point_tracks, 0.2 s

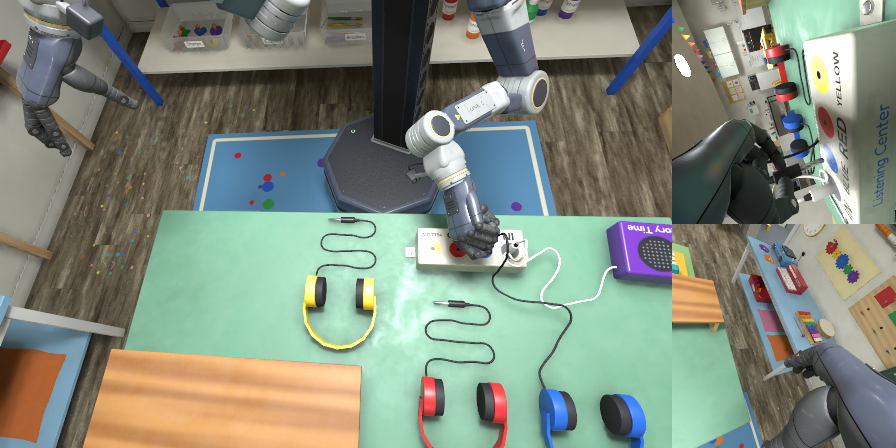R -359 -149 542, 11 39 91, -77 61 -17, 96, tips 15 -12 123, 21 106 124, 4 106 125, -13 107 122, -28 104 102. L 300 34 675, 86 47 20, 39 -86 34, 1, tips 18 -35 106, 18 -59 108, 6 -45 64, -10 -43 57, -22 -42 51. Base. Camera 765, -11 -39 -91
0: (24.2, 59.3, 0.433)
1: (129.4, 102.0, 0.552)
2: (61.1, 145.9, 0.533)
3: (0.015, -0.012, 0.123)
4: (0.021, 0.106, 0.124)
5: (0.004, 0.106, 0.125)
6: (-0.013, 0.107, 0.122)
7: (-0.028, 0.104, 0.102)
10: (444.0, 211.0, 0.651)
11: (497.1, 236.3, 0.678)
12: (494.4, 246.4, 0.671)
13: (0.018, -0.035, 0.106)
14: (0.018, -0.059, 0.108)
15: (0.006, -0.045, 0.064)
16: (-0.010, -0.043, 0.057)
17: (-0.022, -0.042, 0.051)
base: (0.000, 0.000, 0.000)

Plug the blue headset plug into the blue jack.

0: (24.2, 59.5, 0.433)
1: (129.4, 102.2, 0.552)
2: (61.1, 146.1, 0.533)
10: (442.0, 212.4, 0.657)
11: (496.0, 236.9, 0.681)
12: (493.4, 246.3, 0.675)
13: (0.019, -0.040, 0.104)
14: (0.019, -0.054, 0.106)
15: (0.006, -0.044, 0.063)
17: (-0.021, -0.041, 0.051)
